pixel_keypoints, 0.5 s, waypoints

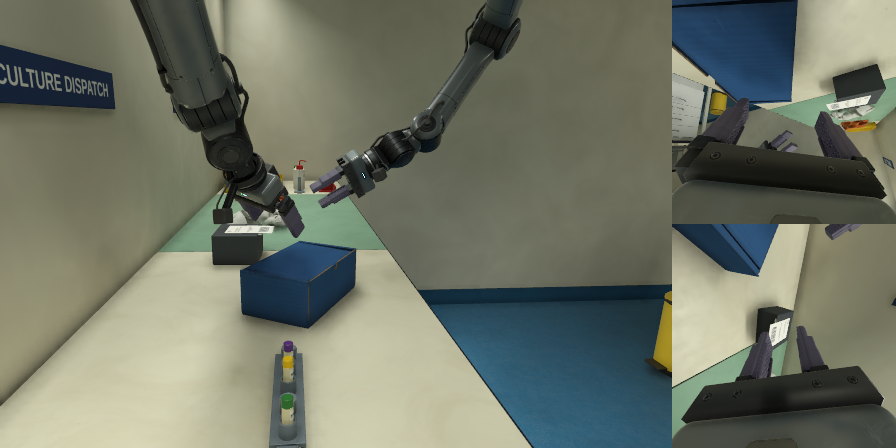R -37 -68 1027, -86 51 -1, -42 -72 -55, 36. L -114 -8 839, 25 57 78, -82 -31 49, 94. Base. Camera 346, 2 -97 -23

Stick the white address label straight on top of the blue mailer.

R506432565468477561458447579 L414432500 B500500500
